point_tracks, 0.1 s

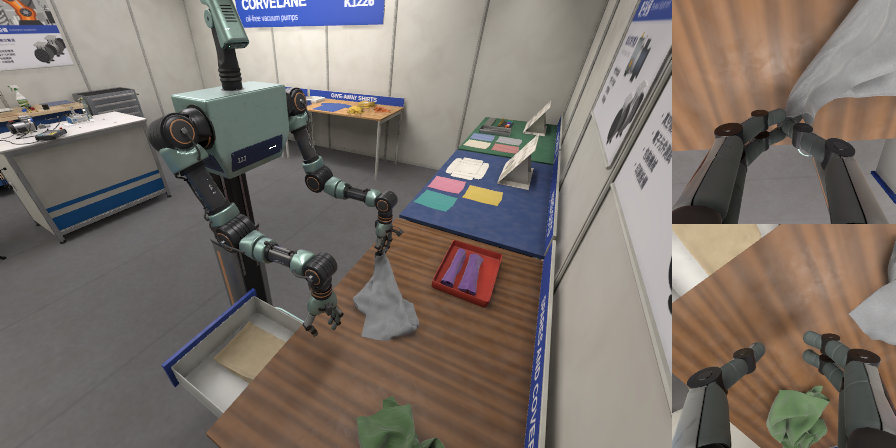R -38 315 915, 2 84 55, 85 -30 43, 42, tips 0 -30 146, 12 29 147, -12 29 147. L 199 110 1292, 2 84 55, -64 43 -64, 0, tips 0 6 144, 12 -6 146, -12 -5 145. Base. Camera 1716, -2 -84 -55
0: (321.1, 298.8, 0.850)
1: (313.8, 330.9, 0.902)
2: (331.4, 321.9, 0.928)
3: (0.000, -0.030, 0.146)
4: (0.012, 0.029, 0.147)
5: (-0.012, 0.029, 0.147)
10: (383.3, 225.4, 1.226)
11: (380.0, 249.8, 1.286)
12: (382.5, 247.5, 1.298)
13: (0.000, 0.006, 0.144)
14: (0.012, -0.006, 0.146)
15: (-0.012, -0.005, 0.145)
base: (0.000, 0.000, 0.000)

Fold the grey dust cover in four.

0: (321.0, 298.7, 0.850)
1: (313.6, 330.8, 0.902)
2: (331.3, 321.8, 0.928)
10: (380.4, 226.7, 1.219)
11: (377.2, 251.1, 1.278)
12: (379.8, 248.8, 1.291)
13: (0.000, -0.017, 0.130)
14: (0.012, 0.012, 0.136)
15: (-0.012, 0.010, 0.137)
base: (0.005, 0.013, 0.000)
